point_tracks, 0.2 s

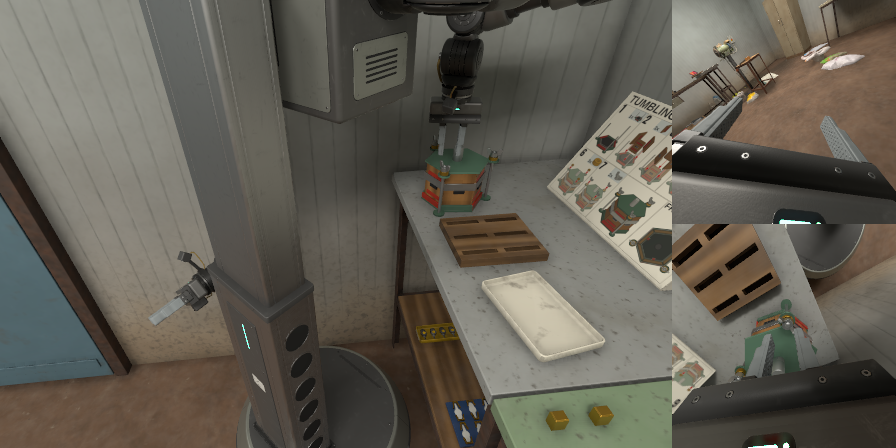R 274 -179 915, 5 82 57, -98 -7 19, 29. L -425 223 897, -68 55 -49, -46 20 87, 110. Base. Camera 1422, -5 -82 -57
0: (455.2, 98.5, 0.846)
1: (459.2, 149.0, 0.911)
2: (438.2, 148.2, 0.920)
10: (198.6, 285.4, 0.956)
11: (153.9, 316.9, 0.954)
12: (156.6, 317.9, 0.841)
base: (0.000, 0.000, 0.000)

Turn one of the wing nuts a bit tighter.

0: (458.2, 91.1, 0.851)
1: (460.8, 140.7, 0.921)
2: (441.8, 142.7, 0.917)
10: (198.6, 285.4, 0.956)
11: (153.9, 316.9, 0.954)
12: (156.7, 317.9, 0.841)
